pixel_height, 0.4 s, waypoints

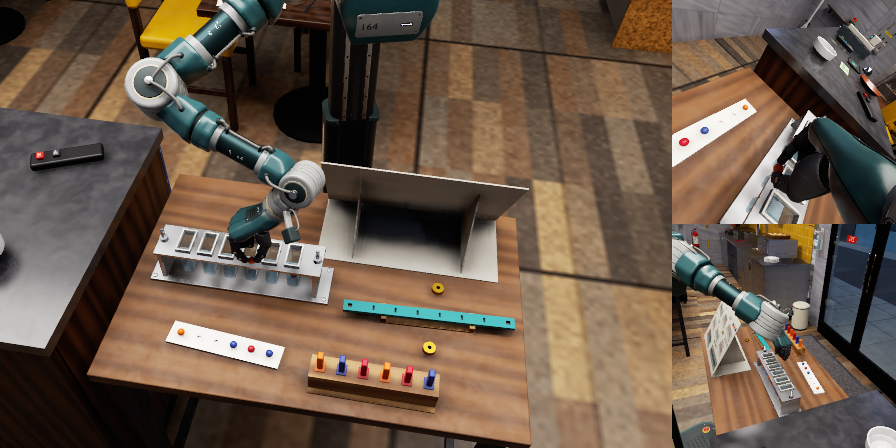R -138 967 748, -1 100 -1, -100 -1 -3, 3, tips 15 34 124, 16 59 126, 6 44 66, -10 41 59, -21 41 54. Base. Camera 1099, 3 75 66, 100 -4 0

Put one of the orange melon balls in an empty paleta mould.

R270243127501500500497t501507498i501494498m500500500r500500500l500500500 B500500500
